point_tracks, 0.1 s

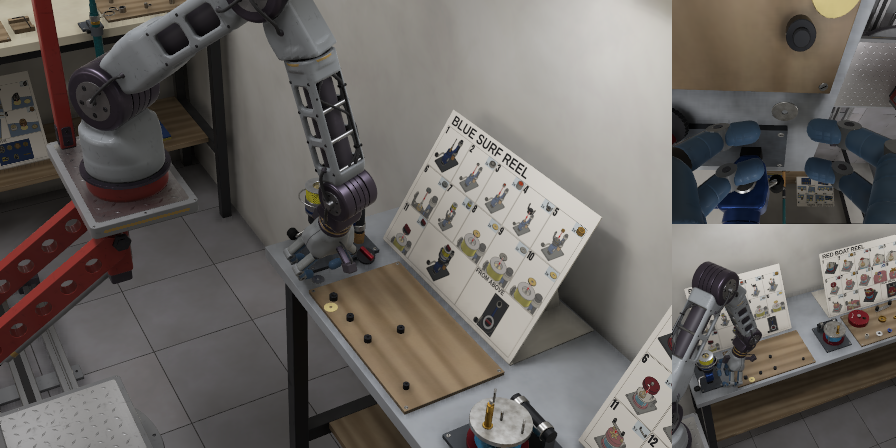R -39 77 1771, -24 51 82, -85 30 -43, 36, tips 18 -26 131, 18 26 131, -18 25 130, -18 -25 131. Base. Camera 1105, 1 -82 -58
0: (329.1, 231.5, 1.672)
1: (327.1, 258.5, 1.783)
2: (302.2, 267.7, 1.759)
3: (0.018, -0.026, 0.131)
4: (0.018, 0.026, 0.131)
5: (-0.018, 0.025, 0.130)
6: (-0.018, -0.025, 0.131)
base: (0.000, 0.000, 0.000)

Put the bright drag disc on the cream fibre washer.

0: (327.0, 237.5, 1.686)
1: (325.0, 263.9, 1.797)
2: (300.4, 273.0, 1.773)
5: (-0.018, 0.025, 0.131)
6: (-0.018, -0.026, 0.131)
